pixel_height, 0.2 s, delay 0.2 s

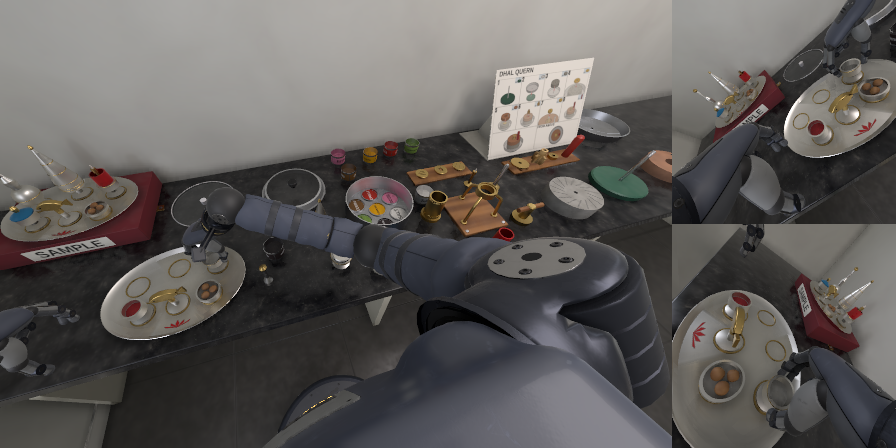R -322 557 330, -1 100 -1, -99 -1 15, 46, tips 16 14 124, 24 76 125, 6 75 125, -10 43 56, -22 42 51. L -512 492 110, 0 100 0, 24 0 -97, 73, tips 15 -3 124, 24 -91 126, 7 -90 126, -10 -40 66, -21 -39 60. Base. Head -34 52. Camera 605, 0 79 62, 100 0 0

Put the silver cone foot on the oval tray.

R211255048500500500516t500493500i500509500m500509500r500498506l500498504 L056341114500500500501t500500500i500501500m500500500r500500500l500500499 B500500500
